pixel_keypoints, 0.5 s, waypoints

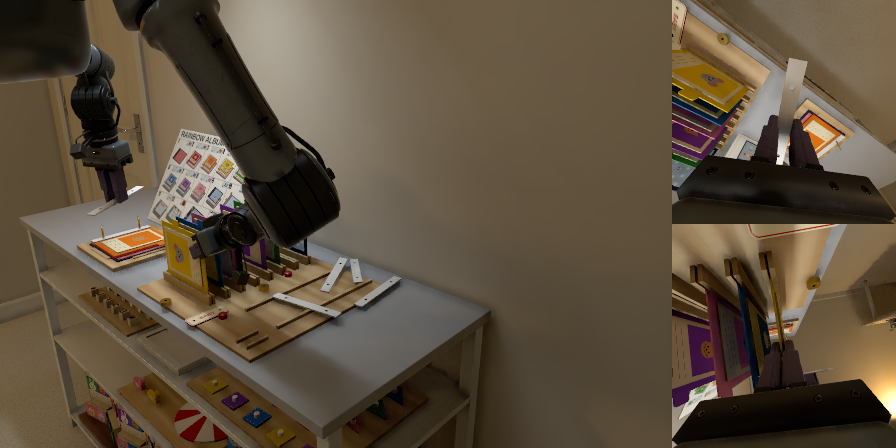R -286 55 1126, -64 28 71, -66 26 -70, 6. L -488 -63 1203, 5 90 43, -94 -10 33, 19. Base. Camera 555, -1 -94 -34

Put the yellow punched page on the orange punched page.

R393421433367445439358447442 L268379500275455499287457501
